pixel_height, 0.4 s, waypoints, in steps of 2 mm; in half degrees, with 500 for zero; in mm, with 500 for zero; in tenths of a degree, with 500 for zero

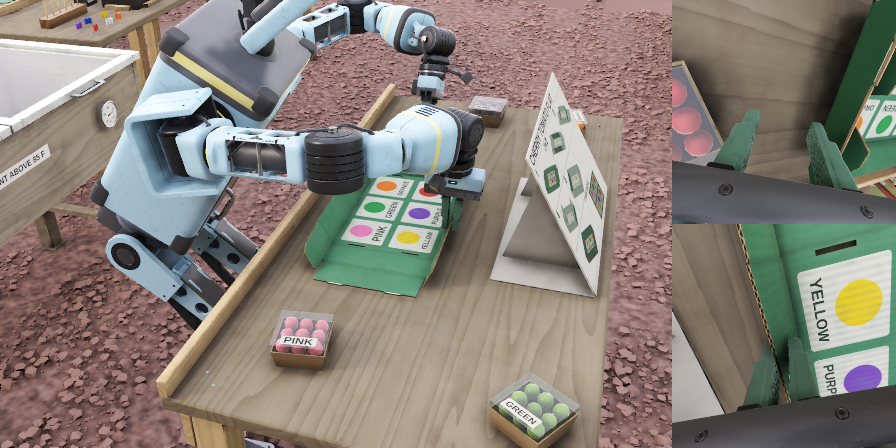R 204 792 1255, -3 100 1, -94 -4 33, 10. L 195 764 1657, -15 90 -41, -29 -43 -85, 47. Base. Camera 1636, -2 53 85, 100 4 0

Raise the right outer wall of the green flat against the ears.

R450221423500500498490 L425127436500500500500 B500500500
